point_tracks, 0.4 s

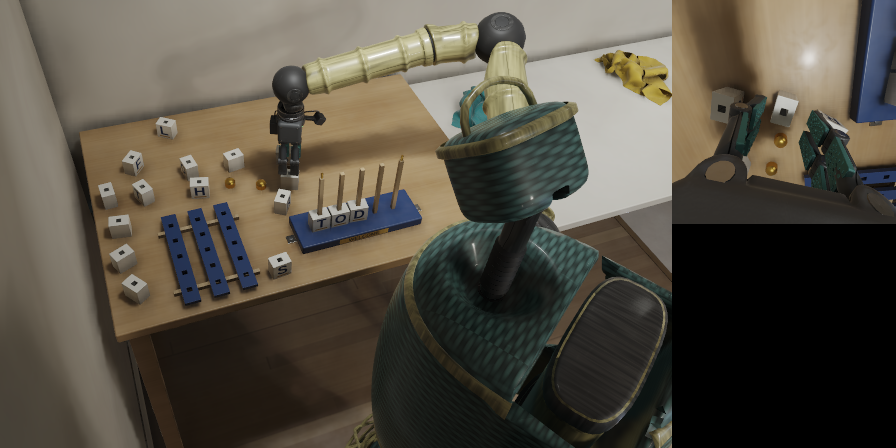R -118 -162 1593, -7 66 75, -4 75 -67, 56. Base. Camera 1178, 6 -66 -75
0: (289.5, 122.3, 1.504)
1: (290.0, 149.3, 1.619)
2: (287.5, 169.5, 1.568)
base: (0.000, 0.000, 0.000)

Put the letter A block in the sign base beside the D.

0: (289.8, 126.5, 1.513)
1: (290.2, 153.1, 1.627)
2: (287.7, 173.2, 1.577)
